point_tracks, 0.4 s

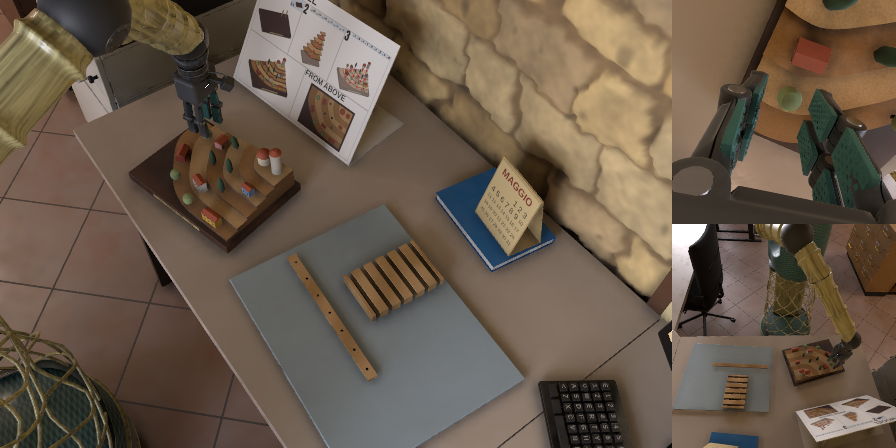R -295 -233 1556, 1 59 81, -49 71 -51, 39. Base. Camera 1217, 0 -59 -81
0: (195.0, 79.3, 1.459)
1: (211.7, 111.5, 1.571)
2: (196.5, 127.9, 1.541)
base: (0.000, 0.000, 0.000)

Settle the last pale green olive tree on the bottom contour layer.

0: (194.9, 80.3, 1.461)
1: (211.5, 112.4, 1.573)
2: (196.3, 128.8, 1.542)
